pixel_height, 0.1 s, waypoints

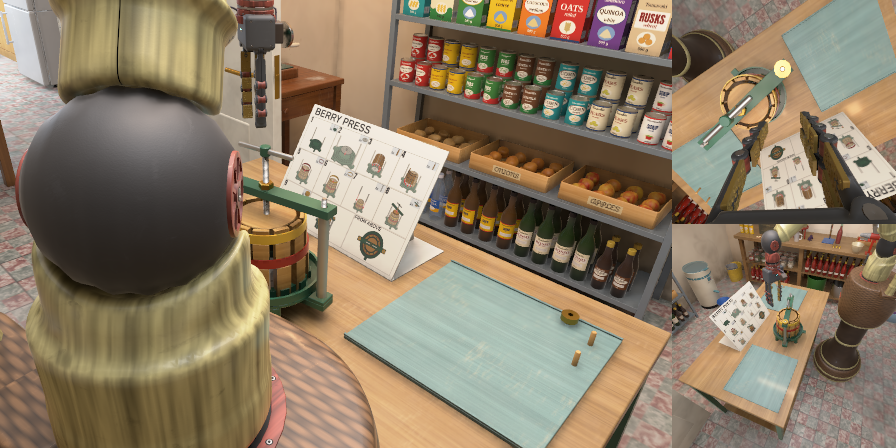R -136 323 1014, -1 100 0, -33 0 95, 49. Base. Camera 678, 2 48 88, 100 -4 0

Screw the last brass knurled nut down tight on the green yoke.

R274112355500489500500 B500500501
